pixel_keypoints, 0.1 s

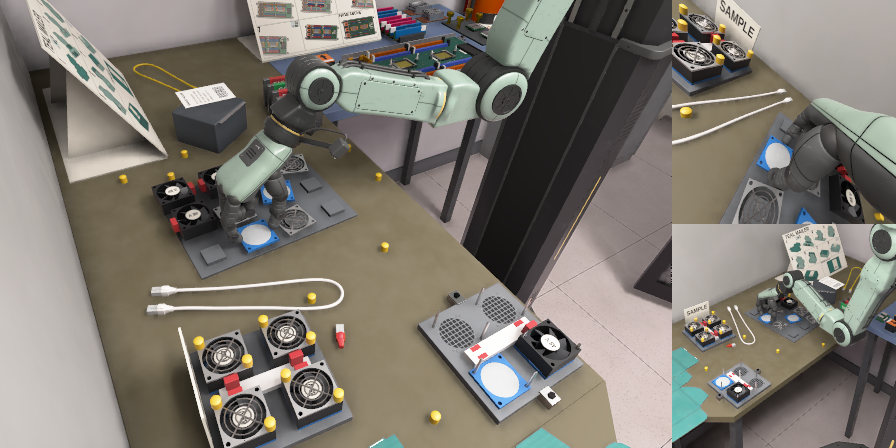R -139 7 796, -5 73 69, -84 35 -43, 30, tips 20 22 149, 20 90 150, 8 52 90, -13 48 80. Base. Camera 594, 5 -72 -69

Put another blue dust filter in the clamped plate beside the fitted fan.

R413421500431498498406511501t500502500i499500500m500500500r500500500
